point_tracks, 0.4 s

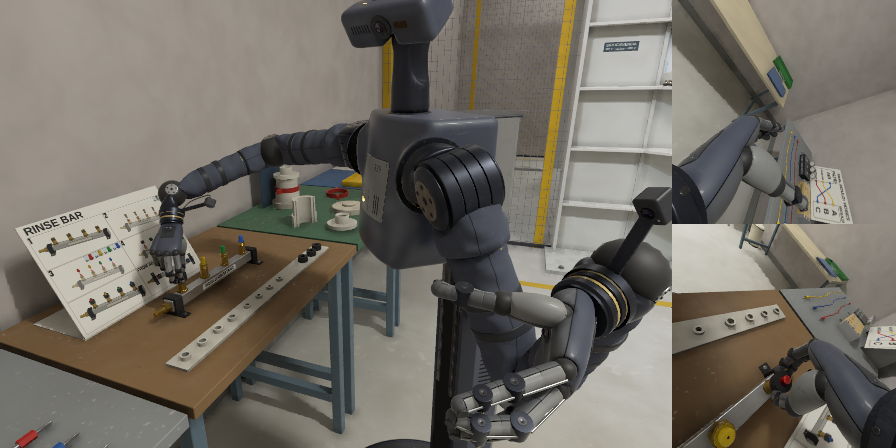R -408 136 1119, 5 94 34, 6 33 -94, 24, tips 14 26 124, 24 65 126, 6 65 125, -10 42 56, -22 42 51. L 98 98 355, -100 -4 4, 6 -63 78, 96, tips 15 12 123, 21 -106 124, 4 -106 125, -13 -107 122, -28 -104 102. Base. Camera 575, -3 -94 -33
0: (170.6, 232.1, 1.079)
1: (181.3, 271.2, 1.140)
2: (176.6, 278.7, 1.099)
3: (0.014, 0.026, 0.124)
4: (0.024, 0.065, 0.126)
5: (0.006, 0.065, 0.125)
6: (-0.010, 0.042, 0.056)
7: (-0.022, 0.042, 0.051)
10: (601.0, 348.1, 0.350)
11: (443.1, 289.1, 0.400)
12: (465.7, 408.4, 0.310)
13: (0.015, 0.012, 0.123)
14: (0.021, -0.106, 0.124)
15: (0.004, -0.106, 0.125)
16: (-0.013, -0.107, 0.122)
17: (-0.028, -0.104, 0.102)
base: (0.000, 0.000, 0.000)

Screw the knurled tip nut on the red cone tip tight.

0: (170.5, 232.2, 1.077)
1: (179.9, 271.2, 1.139)
2: (177.9, 278.8, 1.097)
3: (0.014, 0.024, 0.124)
4: (0.024, 0.066, 0.126)
5: (0.006, 0.066, 0.125)
6: (-0.011, 0.042, 0.056)
7: (-0.021, 0.041, 0.052)
10: (602.0, 348.7, 0.350)
11: (443.9, 289.5, 0.400)
12: (466.7, 409.1, 0.310)
